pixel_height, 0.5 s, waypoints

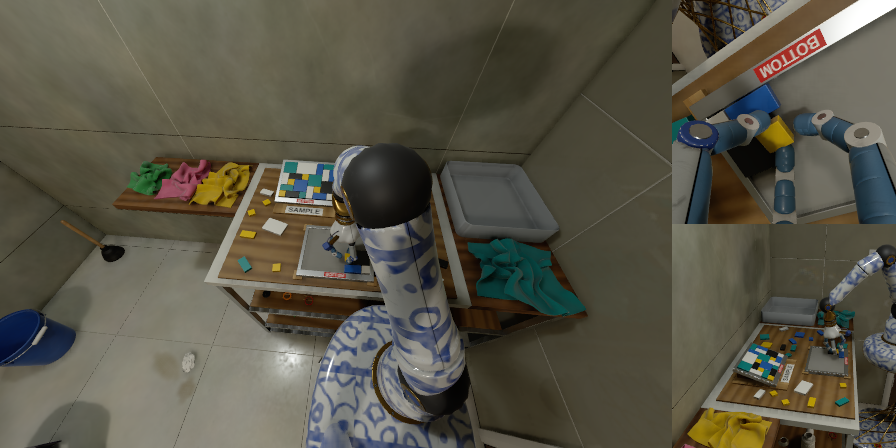R 31 641 358, 2 97 -23, -42 22 88, 25, tips 0 -22 146, 15 9 144, -18 12 146. Base. Head 6 53. Camera 703, 0 80 60, 100 0 0

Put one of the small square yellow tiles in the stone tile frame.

R345255057498503497485t500504499i500501500m502494498 B500500500
